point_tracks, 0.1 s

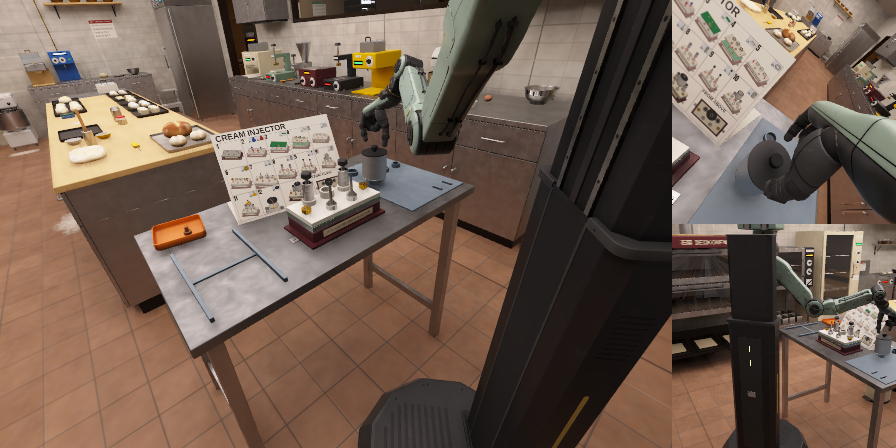R 140 -306 1139, 6 85 52, -63 -37 68, 50, tips 19 9 149, 20 104 150, 8 53 89, -13 48 80. Base. Camera 535, -6 -85 -53
0: (373.7, 103.6, 1.077)
1: (380.7, 140.3, 1.115)
2: (366.8, 136.7, 1.163)
3: (0.019, 0.009, 0.149)
4: (0.020, 0.104, 0.150)
5: (0.008, 0.053, 0.089)
6: (-0.013, 0.048, 0.080)
base: (0.000, 0.000, 0.000)

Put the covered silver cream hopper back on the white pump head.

0: (373.8, 103.8, 1.080)
1: (380.7, 140.4, 1.119)
2: (366.9, 136.6, 1.167)
3: (0.019, 0.010, 0.149)
4: (0.020, 0.103, 0.150)
